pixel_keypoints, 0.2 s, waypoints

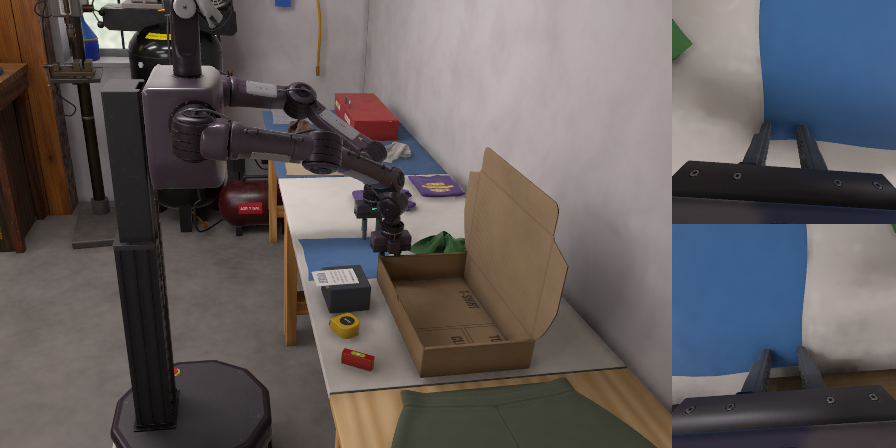R 154 135 1780, -3 90 44, 98 -5 17, 32. L 114 37 1979, -3 90 44, -99 4 -16, 32. Base. Camera 902, 4 -90 -43

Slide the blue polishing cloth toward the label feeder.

R553514501543569501557567500 L536467501527517501539516500 B500500500
